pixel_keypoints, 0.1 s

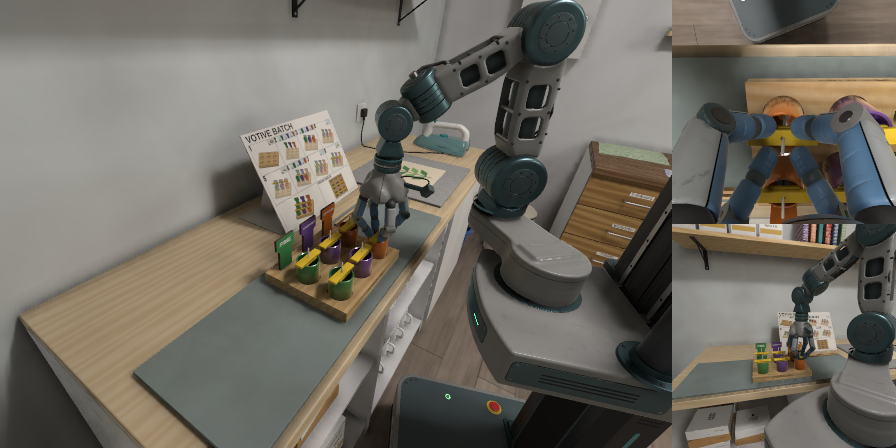R 103 16 784, -4 85 52, -98 7 -20, 26, tips 0 -24 156, 22 0 155, 0 22 155, -22 0 155. Camera 520, 5 -85 -52

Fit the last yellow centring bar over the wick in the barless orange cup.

R547435494557503499526506490t500483501i519500502m500519502r481500502
